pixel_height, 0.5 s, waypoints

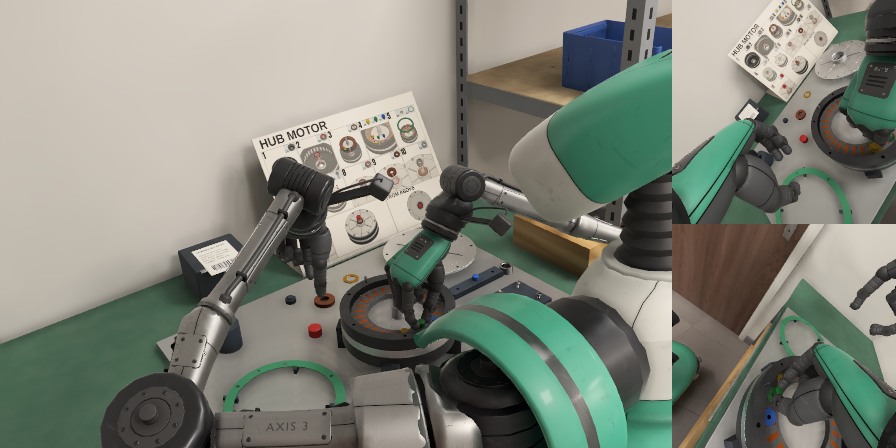R 74 637 872, 1 100 0, -83 0 -55, 0, tips 15 37 124, 16 59 126, 7 44 64, -10 43 57, -22 41 52. L -76 528 839, 0 100 -1, 17 -1 -99, 36, tips 15 -21 124, 24 -73 125, 6 -72 125, -10 -40 66, -21 -39 60. Base. Camera 742, -4 46 88, 100 9 0

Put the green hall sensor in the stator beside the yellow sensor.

R419313113500500500500t501508498i501493498m500500499r500501499l500501499 L317277215t500501500i500500500m500500501r500500499l500501501 B500500500
